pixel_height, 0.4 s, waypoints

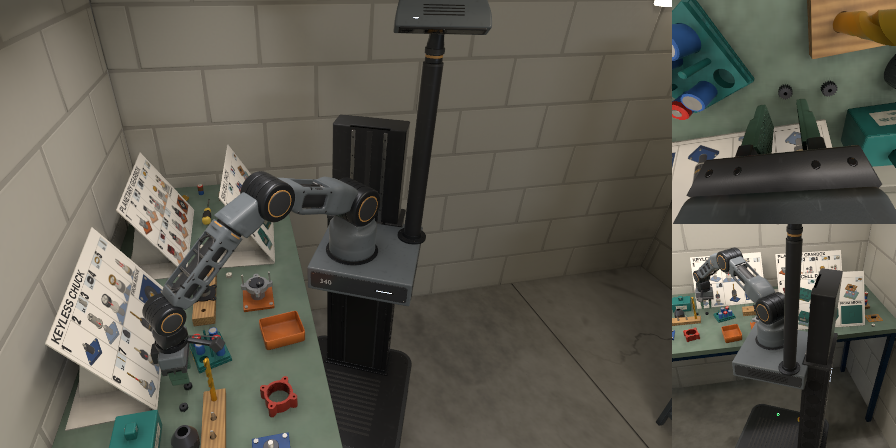R -357 862 695, 1 100 1, 20 1 -98, 32. Base. Camera 915, 1 54 84, 100 -1 0

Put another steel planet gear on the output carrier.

R183384014499500501500
